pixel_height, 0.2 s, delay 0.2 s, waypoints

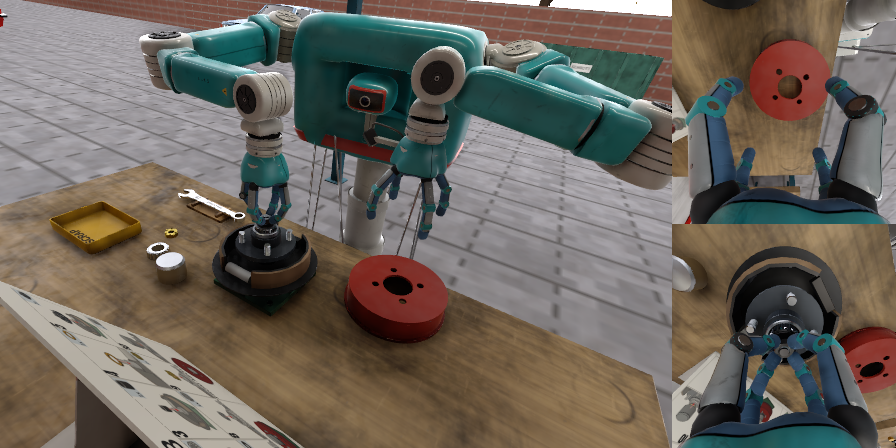R -100 333 546, 0 100 0, 93 0 -36, 16, tips 0 -15 122, 14 0 122, 0 15 122, -14 0 121. L 146 271 497, 0 100 1, -22 -1 97, 112, tips 0 62 123, 62 0 124, 0 -63 123, -62 0 123. Base. Camera 488, 5 53 85, 100 -9 0

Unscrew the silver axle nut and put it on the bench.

R264215156501397500486t500509496i490499495m499489494r511499494 L406210218501500500501t500501500i500500500m500499499r500500500 B499500500
